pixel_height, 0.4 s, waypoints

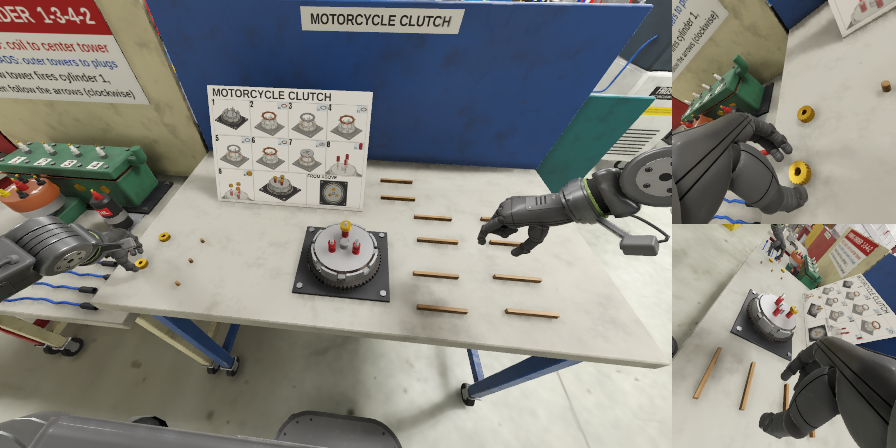R 288 356 267, 0 100 0, -90 0 44, 27, tips 13 12 105, 12 66 105, 5 37 62, -8 34 55, -18 33 50. L -455 479 320, 0 100 0, 41 0 -91, 37, tips 13 -14 104, 20 -64 105, 5 -64 105, -8 -34 56, -17 -32 50. Base. Camera 508, 0 75 67, 100 0 0

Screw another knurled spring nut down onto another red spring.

R499245152500500500501t500500500i500500500m499500500r501500500l500499500 L136260021500500500493t500494500i500506500m500506500r500500500l499500499 B500500500
